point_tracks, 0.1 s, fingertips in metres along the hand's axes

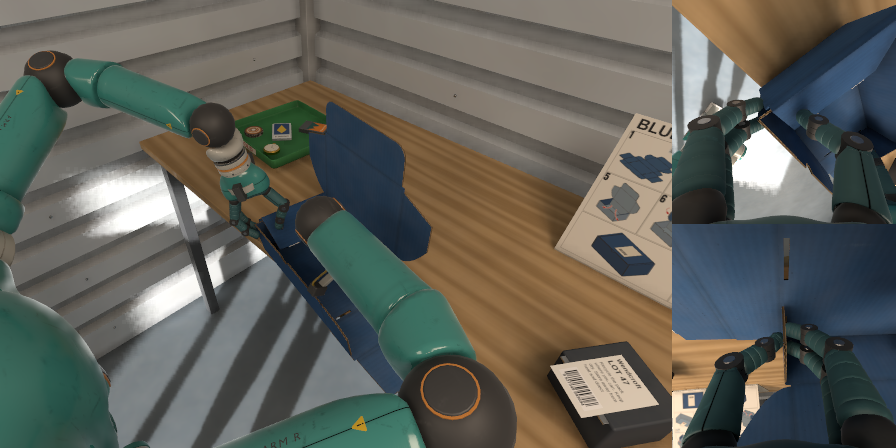R 64 111 751, 35 48 80, -61 -53 59, 0, tips 0 -7 145, 12 7 146, -12 7 146. L -136 4 835, 28 70 65, 96 -19 -20, 33, tips 0 22 144, 12 -30 147, -12 -27 146. Base. Camera 1424, 0 -76 -65
0: (348.5, 256.6, 0.655)
1: (374.1, 287.7, 0.746)
2: (366.8, 280.8, 0.757)
3 thumb: (0.000, -0.007, 0.145)
4 index: (0.012, 0.007, 0.146)
5 middle: (-0.012, 0.007, 0.146)
10: (241.5, 178.5, 0.756)
11: (279.4, 222.2, 0.829)
12: (254.7, 227.3, 0.840)
13 thumb: (0.000, 0.022, 0.144)
14 index: (0.012, -0.030, 0.147)
15 middle: (-0.012, -0.027, 0.146)
base: (0.000, 0.000, 0.000)

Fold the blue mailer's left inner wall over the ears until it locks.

0: (349.3, 260.9, 0.661)
1: (374.2, 291.9, 0.751)
2: (367.0, 285.0, 0.763)
3 thumb: (0.000, 0.014, 0.133)
4 index: (0.012, -0.010, 0.138)
5 middle: (-0.012, -0.010, 0.138)
10: (237.5, 178.5, 0.759)
11: (277.0, 221.2, 0.832)
12: (252.8, 228.1, 0.841)
13 thumb: (0.000, 0.021, 0.142)
14 index: (0.012, -0.029, 0.146)
15 middle: (-0.012, -0.025, 0.146)
